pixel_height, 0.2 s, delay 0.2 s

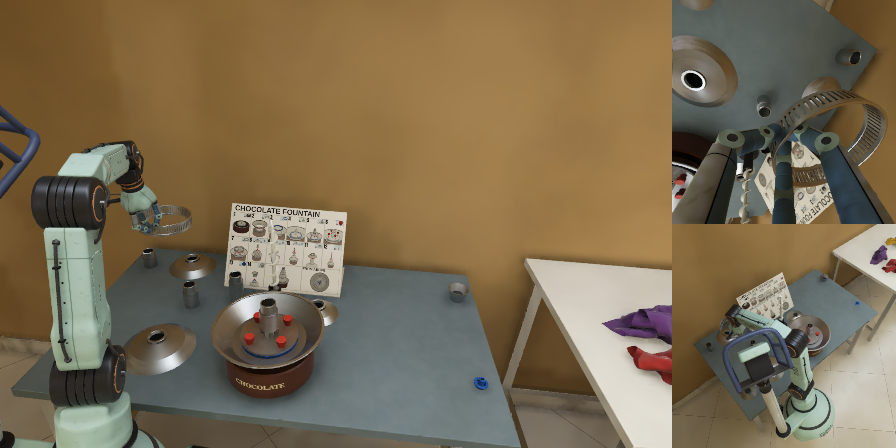R -541 614 1099, 4 97 22, 21 -22 95, 0, tips 0 -11 145, 5 3 145, -4 2 146. Base. Camera 913, 2 47 88, 100 -4 0

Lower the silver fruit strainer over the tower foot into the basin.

R174213350502498499529t500523486i471483473m529483473 B500500500
